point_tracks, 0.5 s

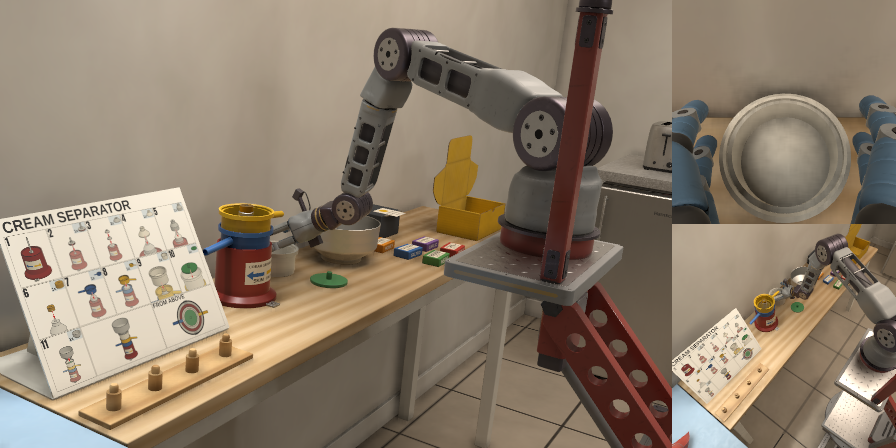R -157 42 1996, -78 34 53, 50 -17 85, 126, tips 18 -74 146, 18 74 147, -18 74 147, -18 -74 147. Base. Camera 624, 8 -97 -25
0: (308.3, 223.9, 1.932)
1: (254.0, 246.0, 1.934)
2: (287.8, 234.6, 2.058)
3: (0.018, -0.074, 0.146)
4: (0.018, 0.074, 0.147)
5: (-0.018, 0.074, 0.147)
6: (-0.018, -0.074, 0.147)
base: (0.000, 0.000, 0.000)

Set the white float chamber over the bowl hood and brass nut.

0: (308.3, 224.1, 1.932)
1: (255.4, 245.8, 1.939)
2: (286.6, 235.2, 2.053)
3: (0.018, -0.067, 0.146)
4: (0.018, 0.065, 0.147)
5: (-0.018, 0.065, 0.147)
6: (-0.018, -0.065, 0.147)
